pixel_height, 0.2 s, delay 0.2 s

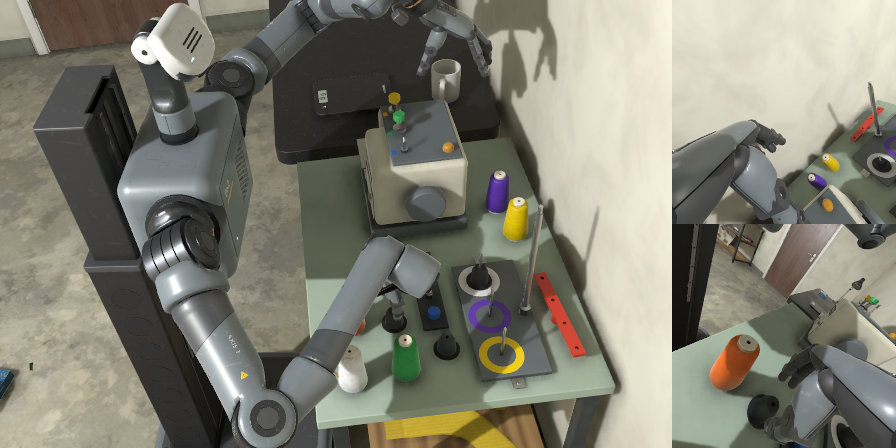R 20 1122 914, 0 100 0, -22 0 98, 51, tips 17 13 123, 27 80 125, 6 81 124, -16 80 121. L 161 779 1199, 0 100 0, -100 0 4, 96, tips 17 13 122, 29 -106 123, 6 -107 125, -18 -107 121. Camera 1184, -6 70 71, 100 8 0

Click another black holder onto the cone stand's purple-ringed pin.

R392308041500500500501t500500500i500500500m500500500r500500500 L452067405
